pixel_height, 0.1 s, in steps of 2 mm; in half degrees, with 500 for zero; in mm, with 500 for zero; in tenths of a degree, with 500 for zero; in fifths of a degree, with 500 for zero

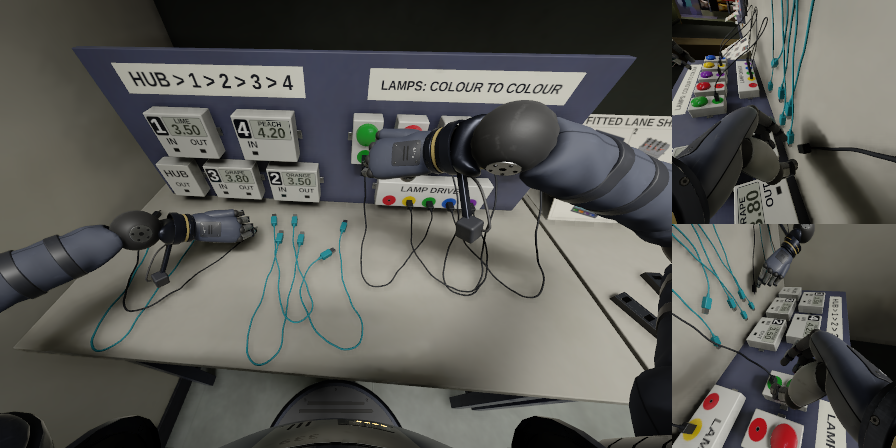R 92 259 367, 6 67 74, -100 0 7, 18, tips 15 24 124, 15 70 125, 7 44 74, -10 40 66, -21 39 59. L -250 456 392, 6 67 74, -100 -1 8, 18, tips 15 -24 124, 15 -70 125, 6 -44 74, -10 -40 66, -21 -40 59. Base. Head 0 48. Camera 1322, 0 74 67, 100 0 0

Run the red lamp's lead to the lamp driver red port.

R382172532500500500501t500500500i500500500m500500500r500500500l500500500 L242228434t500500500i499500500m500501500r500500500l500500501 B500500500
